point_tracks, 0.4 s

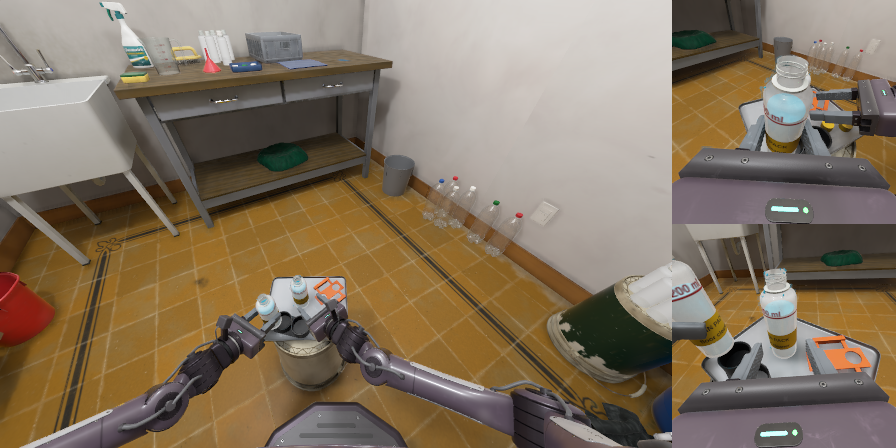R -81 256 718, -60 -21 78, 76 -45 47, 61. L -197 261 659, 45 -28 85, 87 34 -35, 49. Base. Camera 1149, 0 -72 -69
0: (331.5, 323.5, 0.625)
1: (299.0, 310.9, 0.699)
2: (319.7, 295.1, 0.737)
10: (234.2, 341.1, 0.557)
11: (277.3, 317.3, 0.647)
12: (259.4, 306.1, 0.671)
base: (0.000, 0.000, 0.000)

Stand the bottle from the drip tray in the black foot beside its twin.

10: (245.7, 338.8, 0.568)
11: (286.3, 315.5, 0.658)
12: (268.9, 304.9, 0.682)
